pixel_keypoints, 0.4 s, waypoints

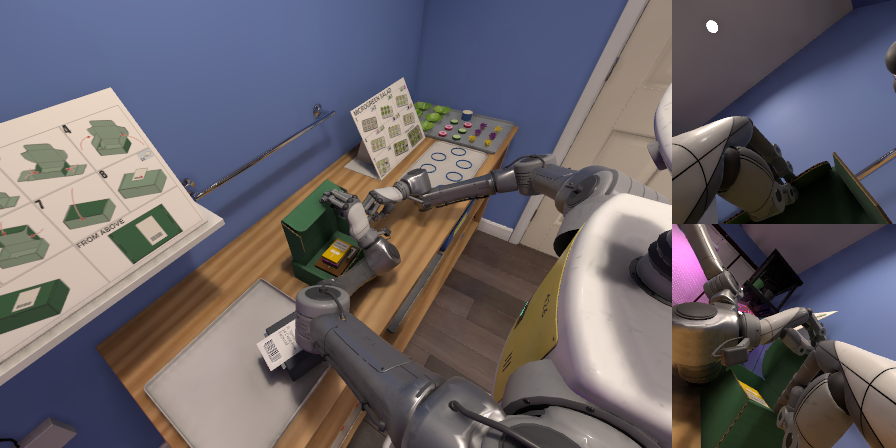R 98 -4 979, -59 78 20, -61 -27 -75, 0, tips 23 48 87, 18 54 135, 7 47 80, -11 43 72. L -21 -76 879, -79 -41 45, 3 71 70, 0, tips 17 -42 134, 24 -56 135, 5 -57 134, -12 -56 131. Base. Camera 762, -5 -72 -69

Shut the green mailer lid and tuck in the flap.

R552453503531499503527497503t500500500i501491497m500500500r500500500 L525487507492466508492458508t504466482i496520490m500510495r501506498 B500500500
